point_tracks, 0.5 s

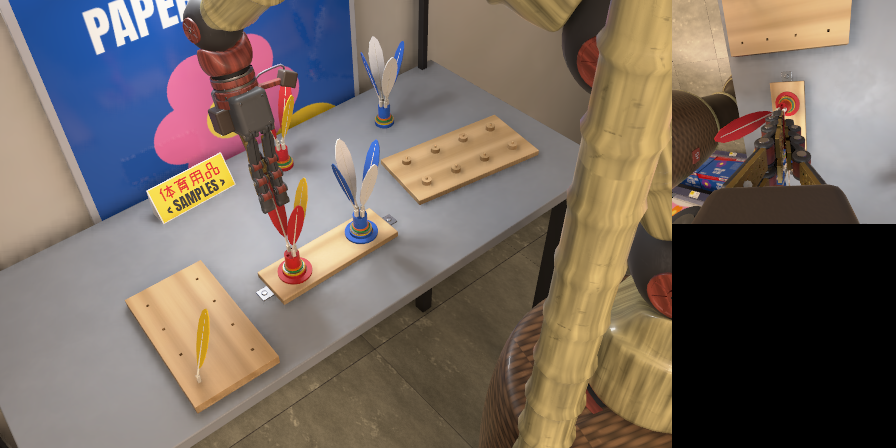R -100 -42 1081, 24 84 49, -52 -32 79, 0. Base. Camera 873, -7 -71 -70
0: (247.6, 125.3, 1.023)
1: (273.5, 197.7, 1.073)
2: (267.7, 194.0, 1.089)
base: (0.000, 0.000, 0.000)

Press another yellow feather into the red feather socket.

0: (248.3, 126.1, 1.022)
1: (276.2, 199.8, 1.068)
2: (266.0, 193.3, 1.095)
